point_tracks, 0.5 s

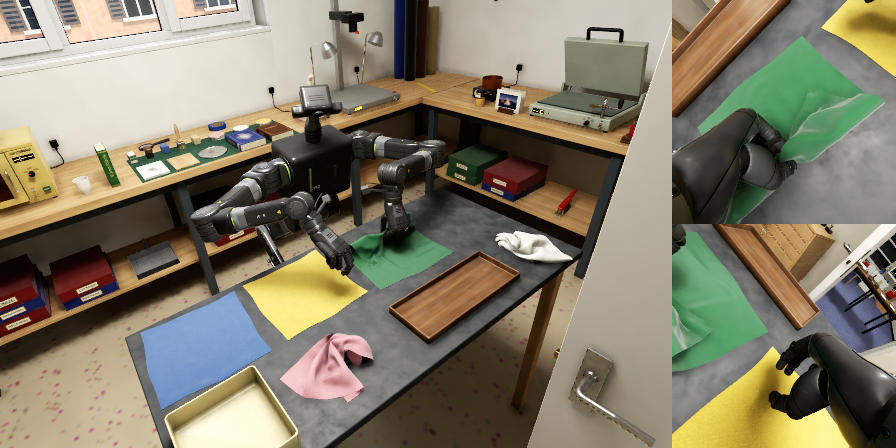R 8 130 1191, 7 84 54, 83 25 -50, 30, tips 15 24 124, 24 69 125, 6 69 125, -10 40 66, -21 39 59. L 167 42 1363, -21 60 77, -42 -77 48, 0, tips 16 -34 124, 22 -48 125, 5 -46 125, -13 -48 122, -28 -49 110. Base. Camera 823, -8 -84 -54
0: (334.7, 233.3, 1.126)
1: (330.7, 263.9, 1.204)
2: (344.7, 269.1, 1.179)
3: (0.015, 0.024, 0.124)
4: (0.024, 0.069, 0.125)
5: (0.006, 0.069, 0.125)
6: (-0.010, 0.040, 0.066)
7: (-0.021, 0.039, 0.059)
10: (395.6, 213.6, 1.270)
11: (382.7, 233.1, 1.368)
12: (385.5, 237.7, 1.358)
13: (0.016, -0.034, 0.124)
14: (0.022, -0.048, 0.125)
15: (0.005, -0.046, 0.125)
16: (-0.013, -0.048, 0.122)
17: (-0.028, -0.049, 0.110)
base: (0.000, 0.000, 0.000)

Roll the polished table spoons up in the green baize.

0: (334.7, 233.3, 1.126)
1: (330.6, 263.9, 1.204)
2: (344.8, 269.1, 1.179)
10: (397.4, 218.7, 1.270)
11: (379.8, 229.8, 1.376)
12: (381.8, 235.1, 1.370)
13: (0.018, -0.060, 0.113)
14: (0.019, -0.032, 0.117)
15: (0.005, -0.039, 0.121)
17: (-0.028, -0.049, 0.109)
